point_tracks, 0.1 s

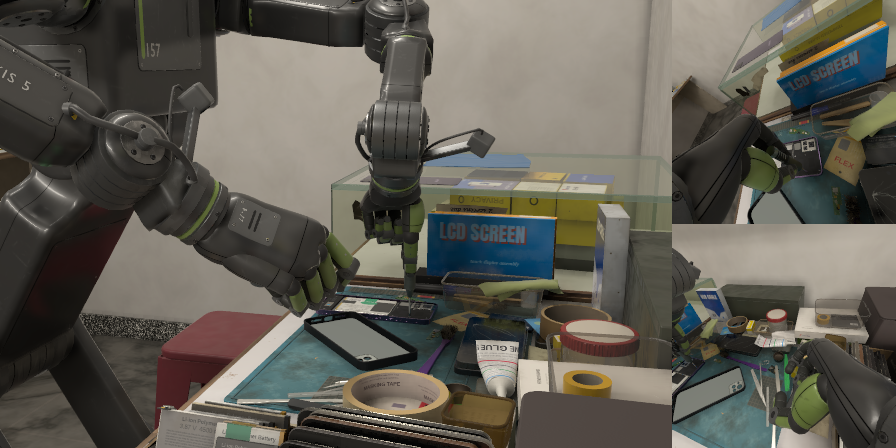R -29 63 729, 20 62 76, 95 5 -30, 16, tips 17 25 107, 17 69 108, 6 44 74, -10 40 66, -21 39 59. L 96 53 1009, 8 96 25, 5 25 -97, 1, tips 17 -34 124, 16 -56 126, 6 -45 62, -10 -44 55, -20 -38 54. Base. Camera 349, -1 -98 -21
0: (272.4, 210.0, 0.637)
1: (288.0, 286.4, 0.734)
2: (322.9, 289.3, 0.723)
3: (0.017, 0.025, 0.107)
4: (0.017, 0.069, 0.108)
5: (0.006, 0.044, 0.074)
6: (-0.010, 0.040, 0.066)
7: (-0.021, 0.039, 0.059)
10: (401.1, 175.1, 0.979)
11: (407.7, 265.0, 0.999)
12: (405.5, 260.2, 1.020)
13: (0.017, -0.034, 0.124)
14: (0.016, -0.056, 0.126)
15: (0.006, -0.045, 0.062)
16: (-0.010, -0.044, 0.055)
17: (-0.020, -0.038, 0.054)
base: (0.000, 0.000, 0.000)

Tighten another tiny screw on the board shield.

0: (272.7, 210.0, 0.637)
1: (288.2, 286.4, 0.734)
2: (323.4, 289.3, 0.723)
5: (0.006, 0.044, 0.073)
7: (-0.021, 0.040, 0.059)
10: (400.8, 176.0, 0.982)
11: (406.6, 265.7, 1.001)
12: (407.5, 261.3, 1.020)
13: (0.018, -0.052, 0.118)
14: (0.020, -0.036, 0.118)
17: (-0.020, -0.038, 0.055)
